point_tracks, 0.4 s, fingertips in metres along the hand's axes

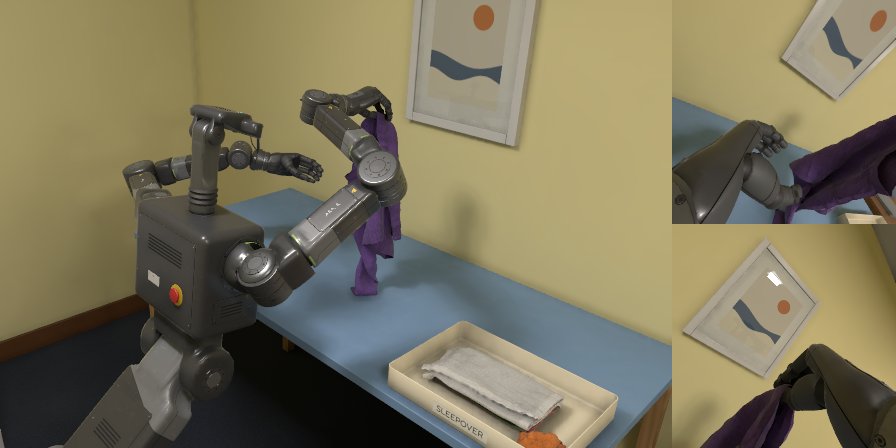R 123 -288 1709, 62 46 63, 58 -82 2, 0, tips 13 43 124, 21 51 126, 1 50 126, -12 47 122, -28 49 109. L -72 -149 1904, 77 51 -38, -57 30 -76, 57, tips 15 -11 124, 21 -83 125, 4 -83 125, -13 -83 122, -27 -82 111. Base. Camera 1721, 3 -92 -40
0: (353.9, 88.8, 1.633)
1: (378.9, 118.3, 1.709)
2: (383.2, 112.2, 1.710)
3 thumb: (0.013, 0.043, 0.124)
4 index: (0.021, 0.051, 0.126)
5 middle: (0.001, 0.050, 0.126)
6 ring: (-0.012, 0.047, 0.122)
7 little: (-0.028, 0.049, 0.109)
10: (281.2, 153.9, 1.950)
11: (303.0, 176.1, 1.875)
12: (318.6, 169.9, 1.934)
13 thumb: (0.015, -0.011, 0.124)
14 index: (0.021, -0.083, 0.125)
15 middle: (0.004, -0.083, 0.125)
16 ring: (-0.013, -0.083, 0.122)
17 little: (-0.027, -0.082, 0.111)
base: (0.000, 0.000, 0.000)

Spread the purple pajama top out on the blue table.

0: (352.4, 87.5, 1.656)
1: (380.1, 117.3, 1.722)
2: (384.6, 111.3, 1.720)
3 thumb: (0.019, 0.074, 0.109)
4 index: (0.019, 0.032, 0.117)
5 middle: (0.005, 0.039, 0.120)
6 ring: (-0.012, 0.048, 0.122)
7 little: (-0.028, 0.048, 0.109)
10: (283.3, 158.1, 1.901)
11: (311.1, 180.4, 1.840)
12: (322.9, 173.1, 1.905)
13 thumb: (0.015, -0.010, 0.124)
15 middle: (0.004, -0.084, 0.125)
17 little: (-0.027, -0.086, 0.109)
